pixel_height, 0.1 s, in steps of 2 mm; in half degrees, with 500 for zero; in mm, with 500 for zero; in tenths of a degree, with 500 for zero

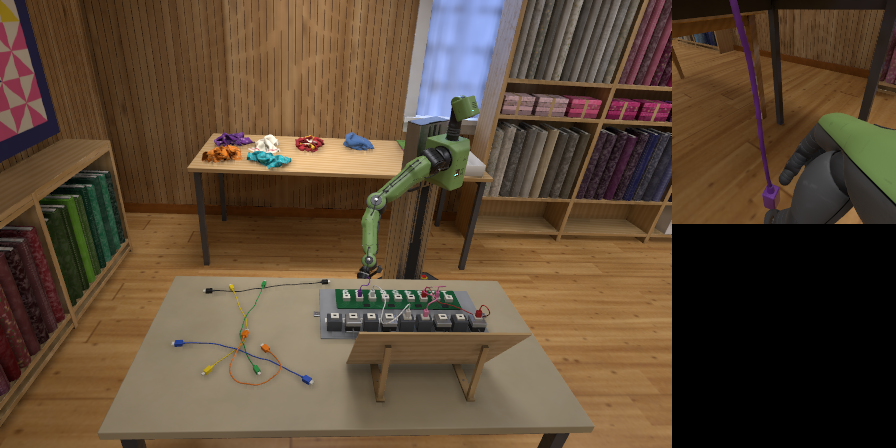R 175 1161 1368, 27 82 -50, -89 2 -45, 15, tips 15 25 124, 15 68 125, 7 43 74, -10 41 66. Base. Camera 1801, 3 47 88, 100 -6 0

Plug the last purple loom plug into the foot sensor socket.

R361312320498500500500t500500500i499501500m500500500r500500500 B500500500
